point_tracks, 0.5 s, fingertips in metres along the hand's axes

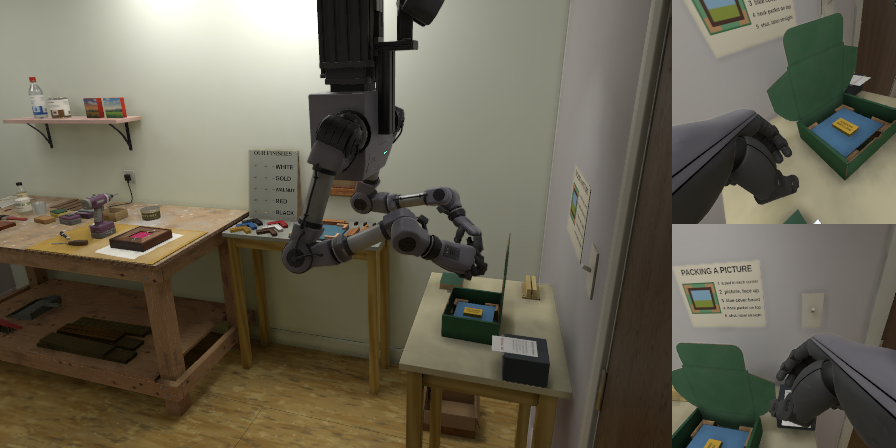R 360 120 1253, 48 54 69, 84 -4 -54, 26, tips 15 27 125, 22 67 125, 5 67 125, -11 40 66, -27 38 59. L 463 109 1662, -14 99 3, -81 -14 57, 25, tips 15 -27 124, 22 -66 125, 5 -67 125, -11 -40 66, -27 -38 59. Base. Camera 811, -4 -95 -32
0: (455.8, 244.9, 1.170)
1: (460.6, 267.5, 1.266)
2: (477.4, 267.8, 1.241)
3 thumb: (0.015, 0.027, 0.125)
4 index: (0.022, 0.067, 0.125)
5 middle: (0.005, 0.067, 0.125)
6 ring: (-0.011, 0.040, 0.066)
7 little: (-0.027, 0.038, 0.059)
10: (470.0, 220.4, 1.659)
11: (458.8, 252.6, 1.675)
12: (470.9, 254.8, 1.650)
13 thumb: (0.015, -0.027, 0.124)
14 index: (0.022, -0.066, 0.125)
15 middle: (0.005, -0.067, 0.125)
16 ring: (-0.011, -0.040, 0.066)
17 little: (-0.027, -0.038, 0.059)
base: (0.000, 0.000, 0.000)

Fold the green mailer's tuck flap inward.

0: (467.1, 243.6, 1.165)
1: (469.1, 262.7, 1.267)
2: (486.3, 263.2, 1.244)
10: (474.4, 217.2, 1.649)
11: (462.8, 249.6, 1.658)
12: (475.3, 251.6, 1.633)
13 thumb: (0.015, -0.026, 0.124)
14 index: (0.022, -0.067, 0.125)
15 middle: (0.005, -0.066, 0.125)
base: (0.000, -0.001, 0.000)
